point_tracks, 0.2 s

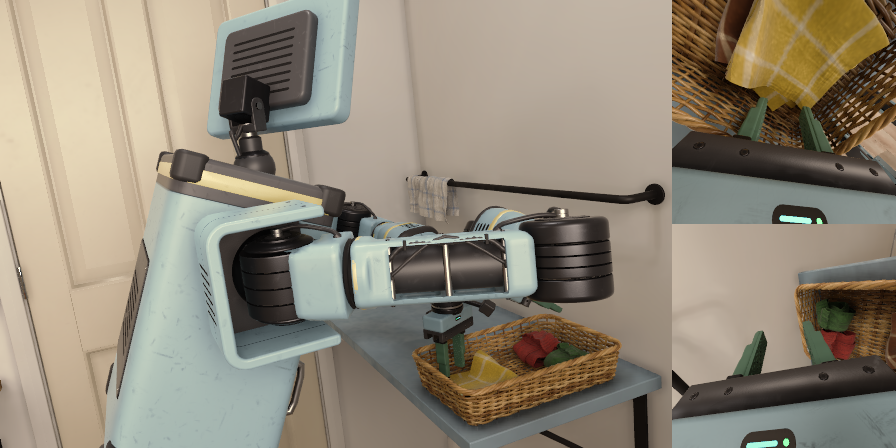R 417 127 1002, 83 43 36, -44 90 -4, 49. L 240 292 1113, 11 98 16, -71 19 -68, 44. Base. Camera 1352, -13 -98 -17
0: (513.8, 265.5, 0.958)
1: (567.5, 274.5, 1.003)
2: (551.7, 308.2, 1.000)
10: (446.4, 308.9, 1.094)
11: (442.2, 370.2, 1.092)
12: (459.7, 358.8, 1.135)
base: (0.000, 0.000, 0.000)

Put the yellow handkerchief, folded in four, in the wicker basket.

0: (513.9, 265.4, 0.958)
1: (567.6, 274.4, 1.003)
2: (551.8, 308.0, 1.000)
10: (446.8, 312.9, 1.096)
11: (442.0, 374.0, 1.094)
12: (460.6, 362.7, 1.135)
